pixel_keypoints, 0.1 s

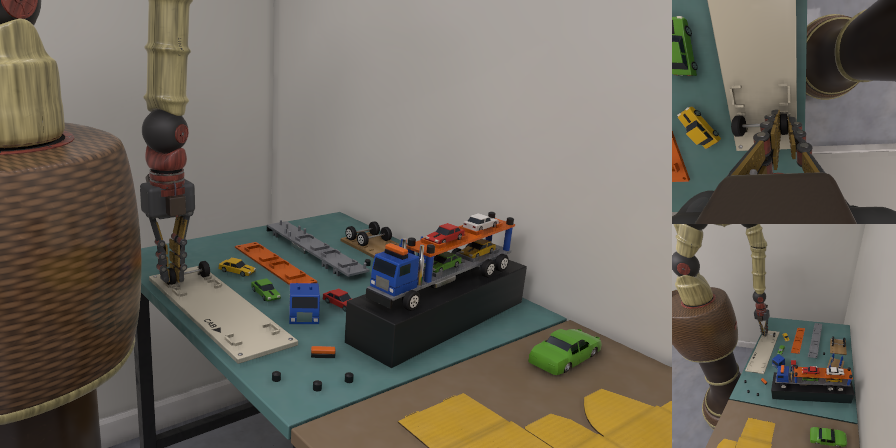R -324 92 1318, -4 95 32, -81 16 -57, 11. Base. Camera 573, 4 -94 -33

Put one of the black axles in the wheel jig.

R333482500345566502326572498 B500500500
